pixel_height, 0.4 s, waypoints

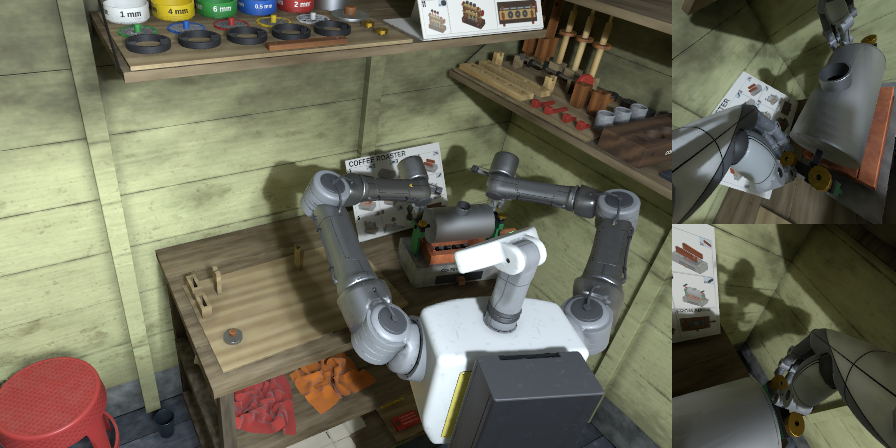R 606 972 1536, 0 100 0, 56 0 83, 17, tips 16 33 135, 26 68 136, 6 66 135, -11 47 60. L 329 971 1467, 0 100 0, -38 0 -93, 18, tips 16 -33 134, 26 -68 135, 7 -67 135, -11 -47 60. Base. Camera 1202, 4 58 82, 100 -7 0

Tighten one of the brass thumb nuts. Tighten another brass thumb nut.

R495204230500492500499t500499500i500501500m500501500r500499500 L416211231500492500499t500501500i500499500m500499500r500501500 B500500500
